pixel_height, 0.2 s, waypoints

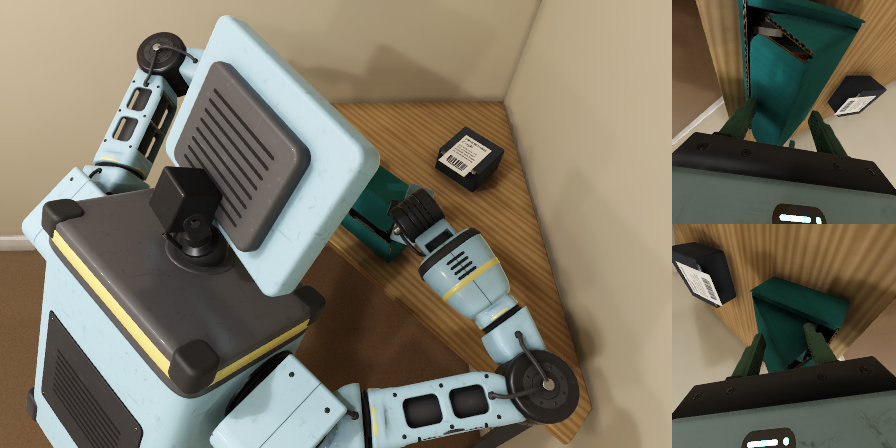R 142 817 566, 7 82 57, -35 56 -75, 55. L 36 801 643, 50 87 1, 65 -38 65, 73. Base. Camera 945, -1 83 55, 100 1 0

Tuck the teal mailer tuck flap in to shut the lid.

R408214129500500500503 L358185119501501500493 B500500501
